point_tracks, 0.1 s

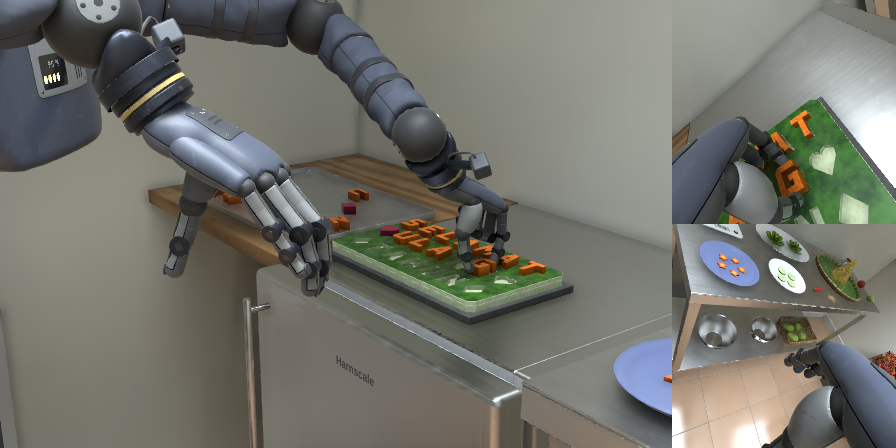R -72 35 758, 2 95 30, 98 5 -20, 96, tips 15 -12 123, 21 106 124, 4 106 125, -13 107 122, -28 104 102. L 208 54 1374, 2 96 29, -83 18 -54, 18, tips 15 -25 124, 15 -71 126, 6 -45 62, -10 -43 56, -22 -42 50. Base. Camera 510, -2 -95 -30
0: (236.8, 117.2, 0.722)
1: (174.9, 262.6, 0.770)
2: (315.3, 270.9, 0.747)
3: (0.015, -0.012, 0.123)
4: (0.021, 0.106, 0.124)
5: (0.004, 0.106, 0.125)
6: (-0.013, 0.107, 0.122)
7: (-0.028, 0.104, 0.102)
10: (482.6, 179.5, 1.339)
11: (470.1, 263.1, 1.364)
12: (490.0, 257.8, 1.385)
13: (0.015, -0.025, 0.124)
14: (0.015, -0.071, 0.126)
15: (0.006, -0.045, 0.062)
16: (-0.010, -0.043, 0.056)
17: (-0.022, -0.042, 0.050)
base: (0.000, 0.000, 0.000)

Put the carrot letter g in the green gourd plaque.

0: (236.8, 116.8, 0.723)
1: (174.9, 262.3, 0.770)
2: (315.2, 270.5, 0.747)
10: (482.3, 179.8, 1.340)
11: (473.8, 262.4, 1.369)
12: (485.8, 259.2, 1.381)
13: (0.015, -0.032, 0.123)
14: (0.016, -0.064, 0.125)
15: (0.006, -0.044, 0.063)
17: (-0.021, -0.041, 0.051)
